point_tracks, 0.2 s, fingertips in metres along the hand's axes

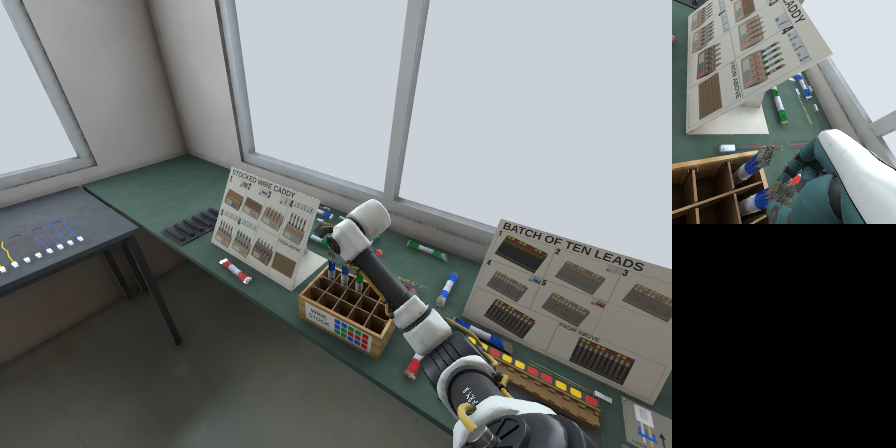R 27 99 798, -2 83 55, -23 -54 81, 10, tips 15 29 124, 15 64 125, 6 44 72, -10 41 63, -21 39 58. Base. Head -40 32. Camera 1466, 2 -83 -55
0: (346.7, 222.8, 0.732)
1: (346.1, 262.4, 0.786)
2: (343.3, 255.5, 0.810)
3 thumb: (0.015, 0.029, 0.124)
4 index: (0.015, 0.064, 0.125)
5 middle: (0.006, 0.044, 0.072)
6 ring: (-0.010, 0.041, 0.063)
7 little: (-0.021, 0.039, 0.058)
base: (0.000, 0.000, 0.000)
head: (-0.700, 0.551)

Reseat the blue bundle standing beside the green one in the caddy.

0: (347.1, 210.9, 0.712)
1: (346.0, 251.3, 0.770)
2: (344.1, 246.7, 0.786)
3 thumb: (0.016, 0.045, 0.119)
4 index: (0.018, 0.048, 0.120)
5 middle: (0.006, 0.044, 0.069)
6 ring: (-0.010, 0.041, 0.061)
7 little: (-0.020, 0.039, 0.055)
head: (-0.698, 0.551)
